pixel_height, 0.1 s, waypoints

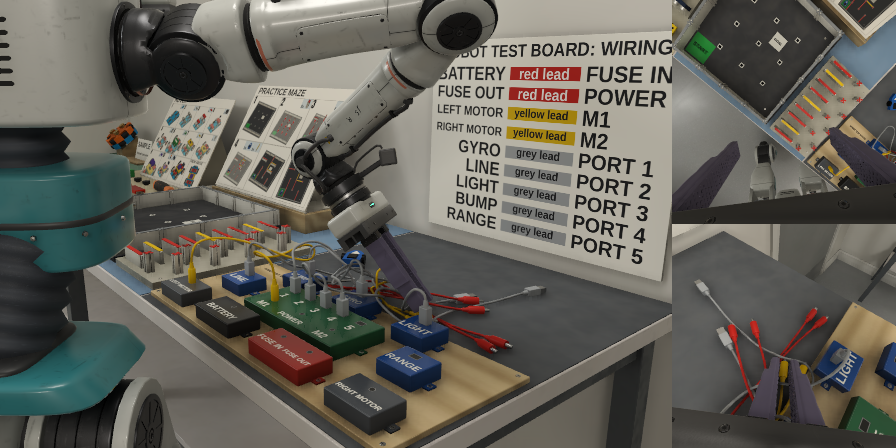R 120 329 841, 57 79 -24, -38 0 -93, 14. L -353 33 1165, 0 100 0, 100 0 -4, 128. Base. Camera 364, 0 25 97, 100 0 0

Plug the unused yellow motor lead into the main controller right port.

R420302028499500497500 L143084330 B500500500
